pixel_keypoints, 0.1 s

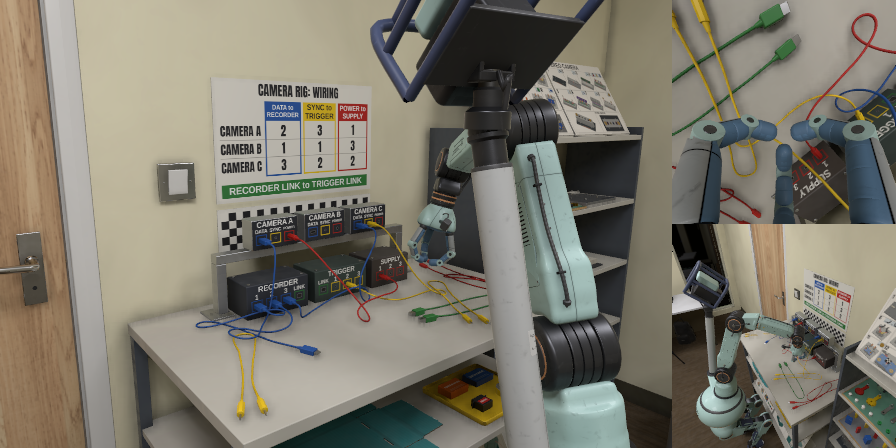R 222 98 1265, -25 96 14, -84 -29 45, 18, tips 0 -17 133, 14 8 132, -15 9 132. Base. Camera 1296, 0 -98 -20

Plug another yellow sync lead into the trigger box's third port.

R603488498602562491583556486t500500500i500500500m500500500 B500500500
